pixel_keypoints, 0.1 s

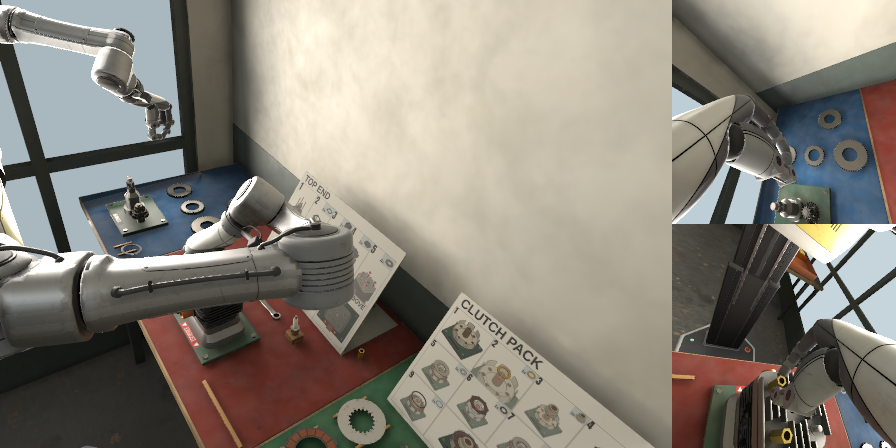R -283 126 1005, -11 81 58, -98 -1 -18, 8, tips 16 34 134, 16 68 135, 7 49 68, -11 46 60. L -480 -236 1261, -11 81 58, -40 49 -77, 0, tips 19 -44 122, 20 -57 124, 7 -47 74, -11 -45 65. Base. Camera 1757, 11 -81 -58

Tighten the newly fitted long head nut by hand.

R366519501377580507363587494t499500500i500500500m500498507r500499506 L320306500t500499499i500503499m500500500r500500501 B500500500
